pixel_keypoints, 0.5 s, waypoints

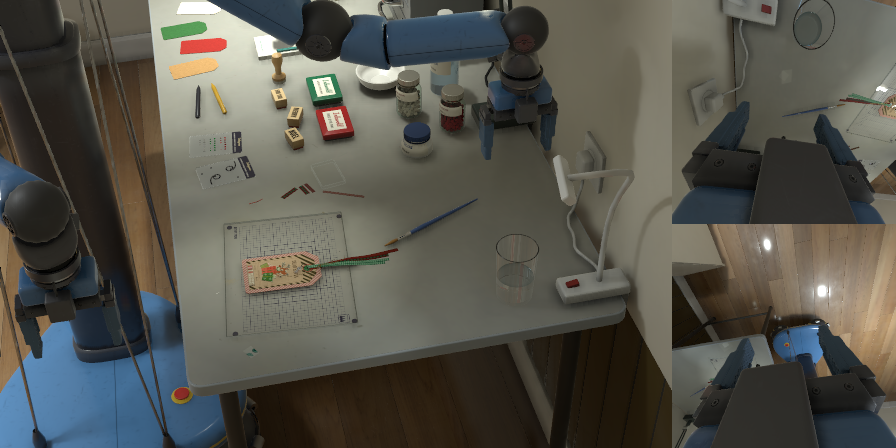R -346 153 1434, 5 75 66, -98 16 -10, 94. L 306 -134 1821, 5 75 66, -98 16 -10, 94. Camera 1341, -5 -75 -66

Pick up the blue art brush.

R229610522290692520207714520 L680326517644420517708405516
